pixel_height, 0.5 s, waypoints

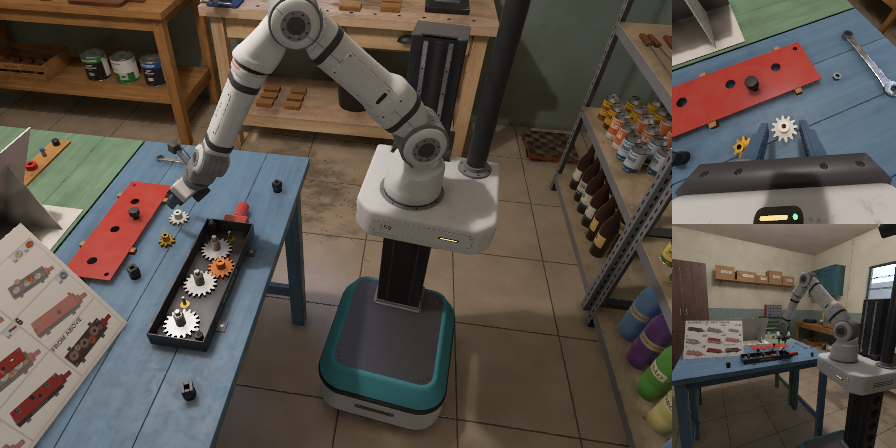R -403 814 962, -56 77 30, 47 -1 88, 43. Base. Camera 898, 1 68 73, 100 -1 0

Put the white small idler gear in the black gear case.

R176211030500500500501 B500500500
